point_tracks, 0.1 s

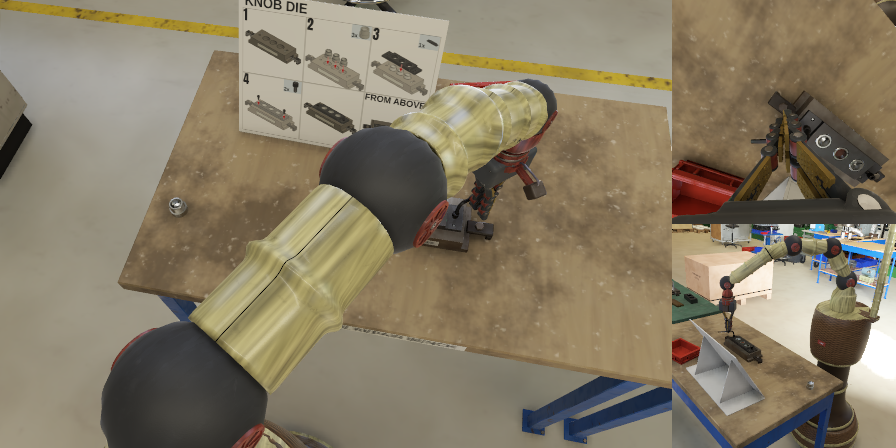R 279 -35 1010, 1 48 88, -87 43 -23, 0. Base. Camera 968, -2 -47 -88
0: (497.5, 168.8, 0.905)
1: (485.6, 202.4, 1.012)
2: (477.1, 206.9, 1.008)
base: (0.000, 0.000, 0.000)

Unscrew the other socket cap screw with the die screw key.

0: (488.6, 154.5, 0.918)
1: (478.1, 188.7, 1.026)
2: (469.7, 193.4, 1.022)
